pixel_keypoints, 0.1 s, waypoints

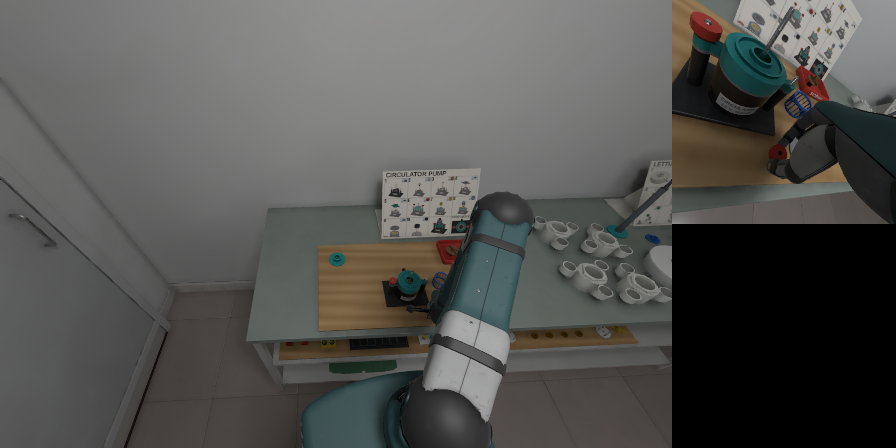R 332 307 989, 0 68 73, 46 -65 61, 10, tips 15 29 124, 15 65 125, 7 44 64. Camera 1739, 0 -68 -73

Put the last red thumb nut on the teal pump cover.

R605592470595623475596616469t500508498i501492498m500501499
